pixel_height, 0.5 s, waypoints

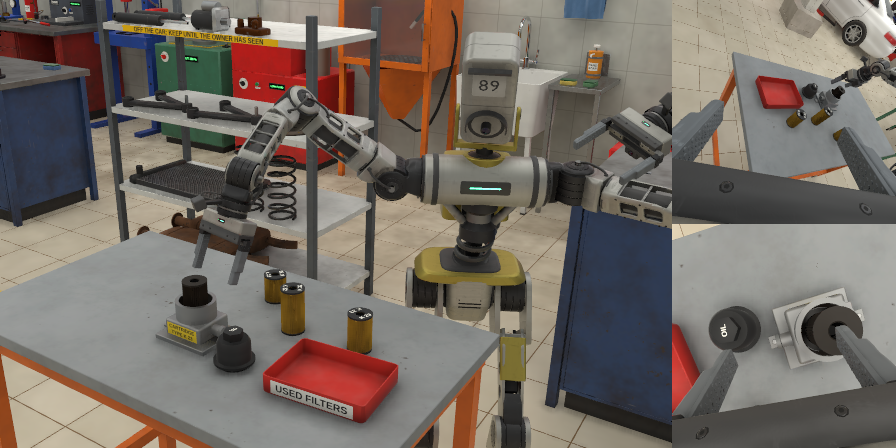R -243 641 1374, -28 93 -25, -79 -7 61, 95. L 511 387 1343, -84 41 -37, -51 -34 79, 110. Base. Camera 815, 0 36 93, 100 -1 0

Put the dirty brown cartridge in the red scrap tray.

R194283125474530515500 L601159428500500500500 B500500500
